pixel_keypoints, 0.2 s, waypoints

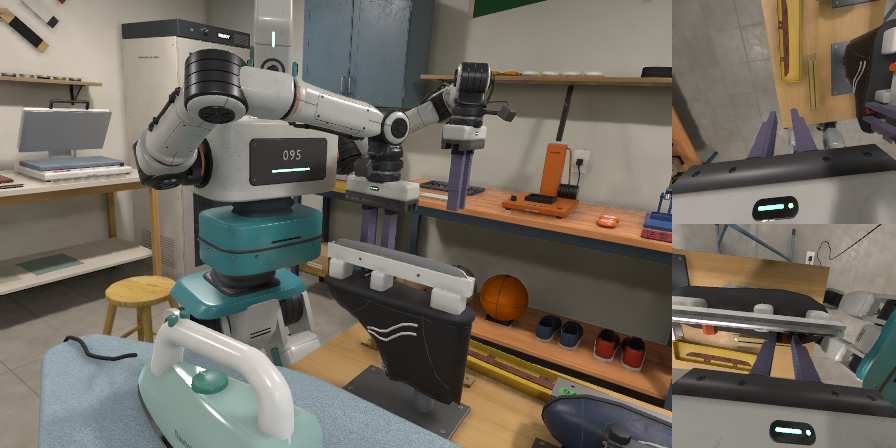R 74 79 856, -6 97 25, -78 -20 59, 28. L 260 -43 979, -6 97 25, -58 17 -79, 26. Base. Camera 517, 5 -96 -26

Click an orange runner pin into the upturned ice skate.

R543474502543568512534563493 L625385501 B500500500
